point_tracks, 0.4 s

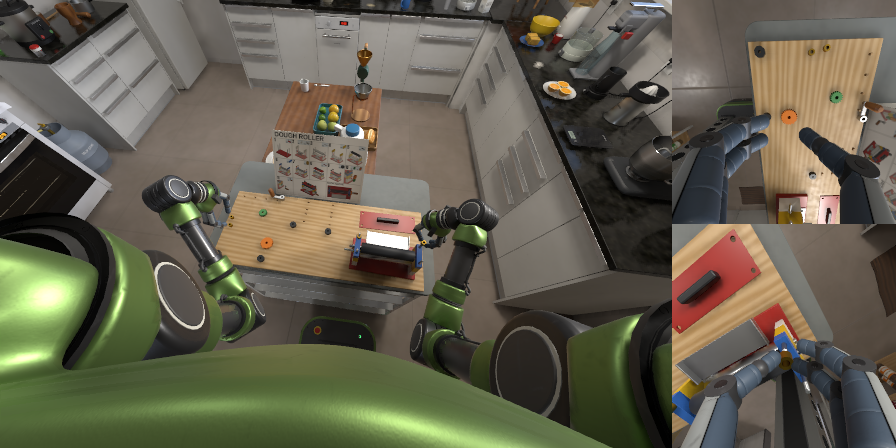R 317 58 799, 3 51 86, 82 49 -31, 13, tips 0 -12 146, 12 22 146, -12 14 148. L -383 -27 766, 0 47 88, 26 -85 45, 32, tips 0 25 146, 12 -24 146, -12 -25 147. Base. Head 8 62. Camera 1825, 0 -47 -88
0: (436.1, 222.0, 0.696)
1: (419.6, 236.8, 0.805)
2: (428.2, 241.5, 0.794)
3: (0.000, -0.012, 0.146)
4: (0.012, 0.022, 0.146)
5: (-0.012, 0.014, 0.148)
10: (204.7, 195.0, 0.659)
11: (226.5, 208.9, 0.777)
12: (219.1, 221.8, 0.754)
13: (0.000, 0.025, 0.146)
14: (0.012, -0.024, 0.146)
15: (-0.012, -0.025, 0.147)
base: (0.000, 0.000, 0.000)
head: (0.133, 1.081)

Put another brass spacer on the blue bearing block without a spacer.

0: (433.4, 225.2, 0.714)
1: (419.2, 240.2, 0.821)
2: (424.3, 243.0, 0.814)
3: (0.000, -0.008, 0.145)
5: (-0.012, 0.008, 0.146)
